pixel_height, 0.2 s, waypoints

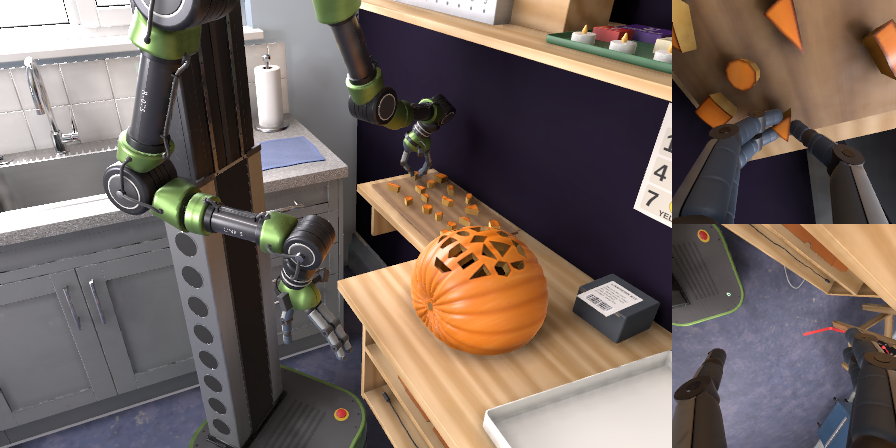R -50 711 726, 25 95 -19, 78 -31 -54, 126, tips 0 -75 146, 12 74 147, -12 74 147. L 270 736 1564, 7 99 10, -100 7 6, 8, tips 0 14 146, 12 -10 147, -12 -13 147. Base. Camera 778, 0 52 86, 100 1 0

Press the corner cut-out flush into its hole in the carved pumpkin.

R313342067500500500500i500500500m500500500 L416164070501500499492t500492497i500504498m500507498 B500500499
